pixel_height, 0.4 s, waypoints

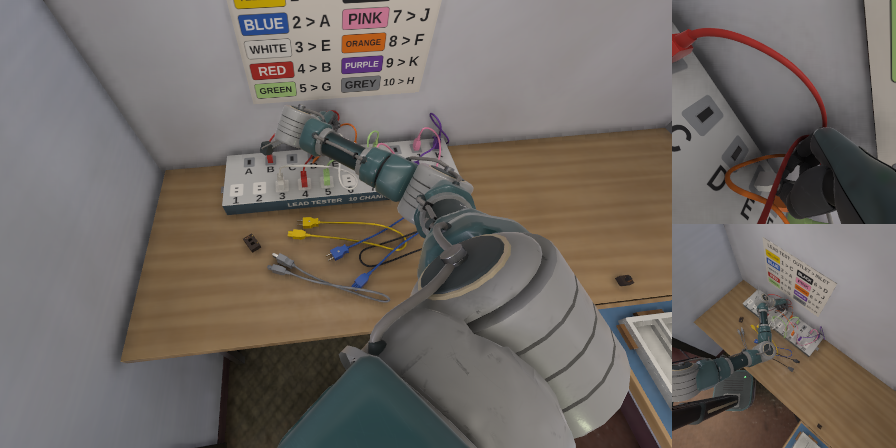R -12 605 642, 51 85 11, -12 -6 99, 0, tips 16 45 121, 16 58 124, 6 45 64, -10 42 57, -22 41 52. Base. Head -45 57. Camera 691, 0 84 54, 100 0 0

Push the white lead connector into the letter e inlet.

R331143088499501499528t498473504i499520502m500498512r500498509l501498507 B500500500
